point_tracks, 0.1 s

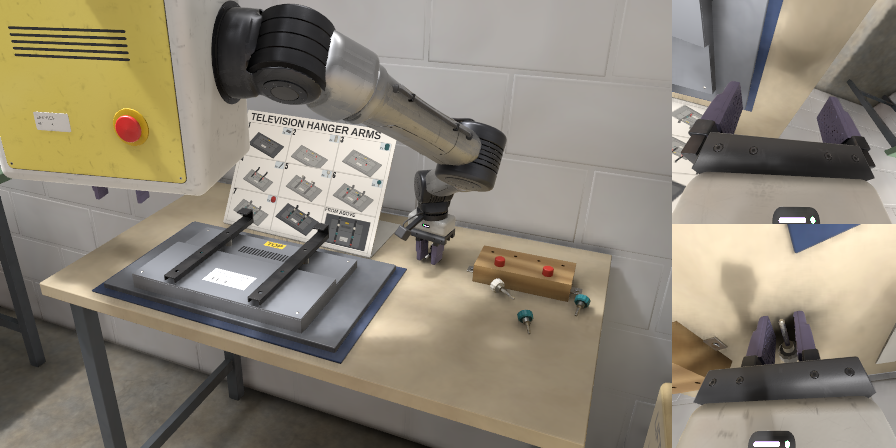R 216 71 1446, 1 89 45, -82 -25 52, 26. L -486 -69 1422, 1 89 45, -97 -10 22, 94. Base. Camera 1531, -1 -89 -45
0: (431.5, 206.7, 1.391)
1: (437.5, 256.5, 1.434)
2: (419.8, 251.0, 1.457)
10: (112.0, 142.2, 1.369)
11: (98.7, 190.4, 1.435)
12: (143.8, 194.6, 1.410)
base: (0.000, 0.000, 0.000)

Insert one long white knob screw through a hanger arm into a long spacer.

0: (431.4, 206.7, 1.391)
1: (432.4, 254.9, 1.440)
2: (424.6, 252.5, 1.451)
10: (111.9, 142.3, 1.369)
11: (98.6, 190.5, 1.435)
12: (143.7, 194.8, 1.410)
